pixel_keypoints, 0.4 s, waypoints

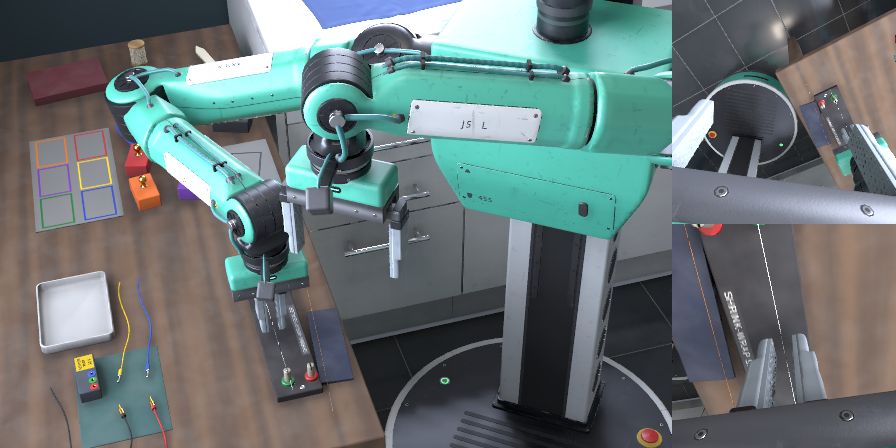R -93 143 1651, 4 77 64, -97 19 -17, 14. L 11 31 1243, 5 77 63, -92 -22 34, 110. Camera 1194, -5 -77 -63

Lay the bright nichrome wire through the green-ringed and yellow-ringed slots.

R425504484451592486414604484 L504411500457521500564560500
